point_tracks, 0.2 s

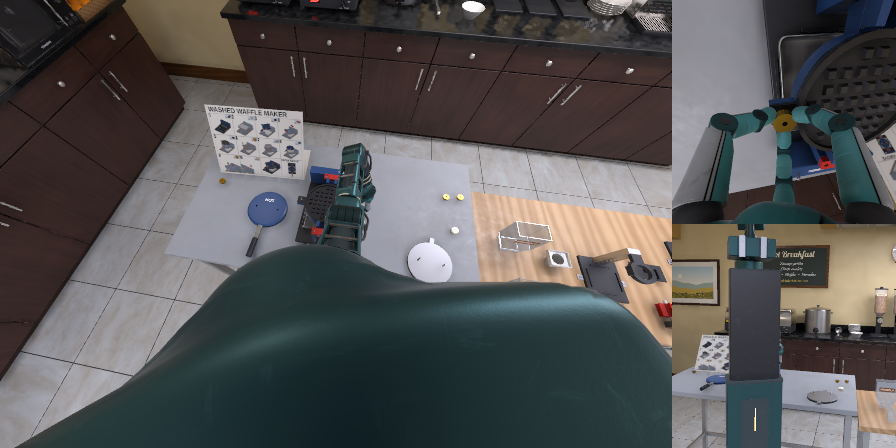R 72 -77 888, -16 37 92, -73 -67 14, 22, tips 0 -19 152, 17 10 152, -16 9 152. Base. Camera 902, 0 -43 -90
0: (361.2, 188.2, 0.778)
1: (357.1, 207.1, 0.885)
2: (349.4, 200.2, 0.891)
3: (0.000, -0.019, 0.152)
4: (0.017, 0.010, 0.152)
5: (-0.016, 0.009, 0.152)
base: (0.000, 0.000, 0.000)

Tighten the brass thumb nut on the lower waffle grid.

0: (360.9, 189.2, 0.776)
1: (354.2, 206.8, 0.884)
2: (351.9, 200.8, 0.892)
3: (0.000, -0.005, 0.146)
4: (0.001, 0.001, 0.142)
5: (0.002, -0.002, 0.142)
base: (0.000, 0.000, 0.001)
